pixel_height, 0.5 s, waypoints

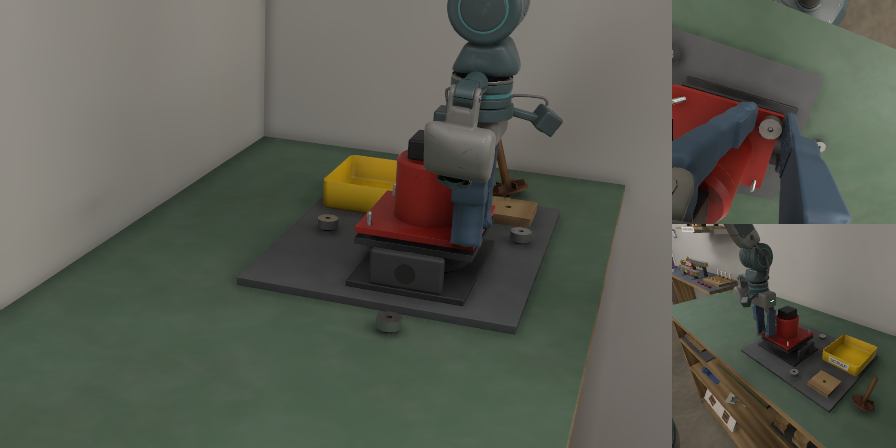R 159 402 1029, 0 100 0, -31 0 -95, 34. Camera 488, 1 36 93, 100 -4 0

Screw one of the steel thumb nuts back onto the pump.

R461230087500554500466
